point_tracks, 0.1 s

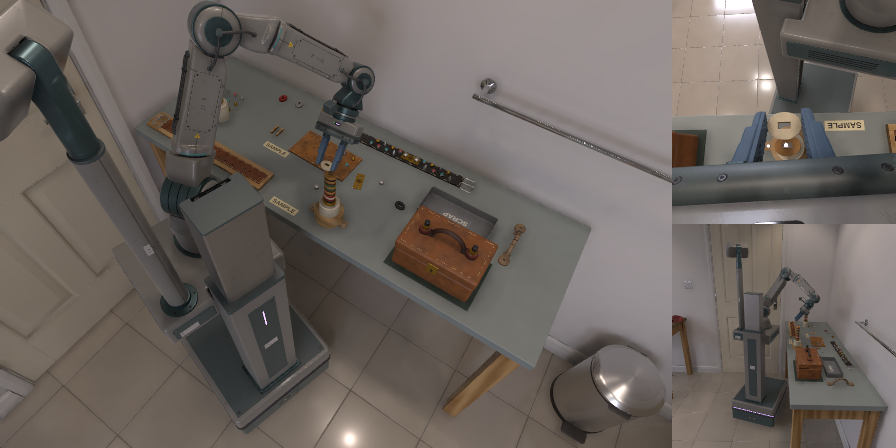R -24 -161 1146, -34 88 33, -86 -43 27, 34. Base. Camera 1118, 3 -57 -82
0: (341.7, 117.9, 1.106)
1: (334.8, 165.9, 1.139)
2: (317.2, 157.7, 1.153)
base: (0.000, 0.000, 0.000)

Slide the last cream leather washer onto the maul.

0: (344.5, 115.7, 1.116)
1: (336.0, 162.6, 1.150)
2: (321.7, 156.0, 1.162)
